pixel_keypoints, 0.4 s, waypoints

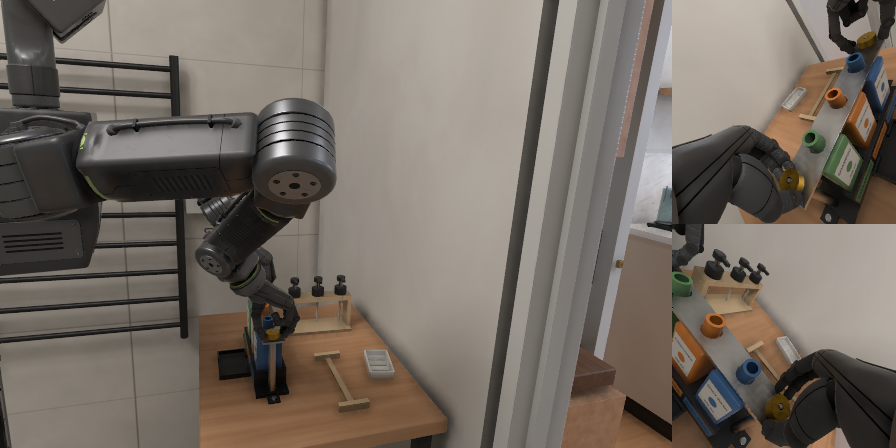R -119 205 811, -5 97 22, 87 -7 49, 30, tips 13 18 104, 20 61 105, 5 61 105, -8 34 55, -18 33 50. L -188 150 1026, -5 97 23, -99 -8 11, 16, tips 12 -24 104, 20 -54 105, 5 -51 104, -8 -34 51, -18 -33 47. Base. Camera 517, 4 -97 -23

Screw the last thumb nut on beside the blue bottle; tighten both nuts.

R437570499431665496442654504t500506500i500494500m500493500r500500501l500500500 L422520500420590505424594495t504475490i498514495m499511495r500500497l500499498 B500500500
